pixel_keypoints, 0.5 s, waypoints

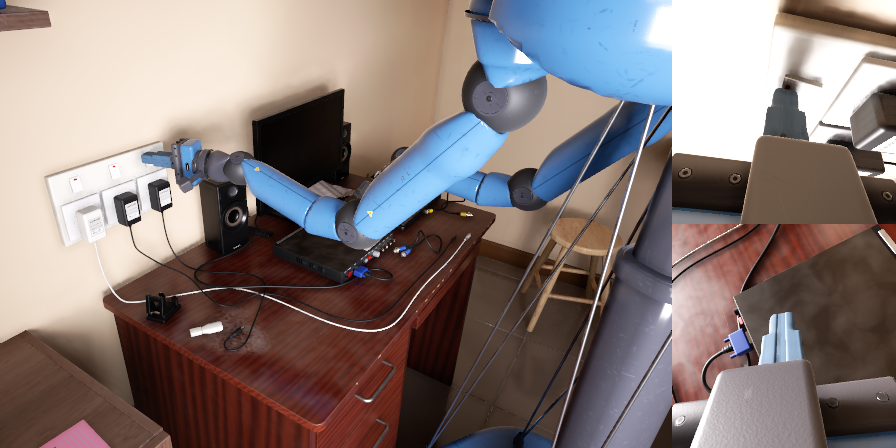R 39 8 1257, -63 77 -11, -61 -40 69, 0. L -428 -152 1128, -98 -13 17, -3 88 47, 0. Base. Camera 708, 3 -88 -48

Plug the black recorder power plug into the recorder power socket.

R542450501517506501512501501 L368412492319410493318398493 B500500500
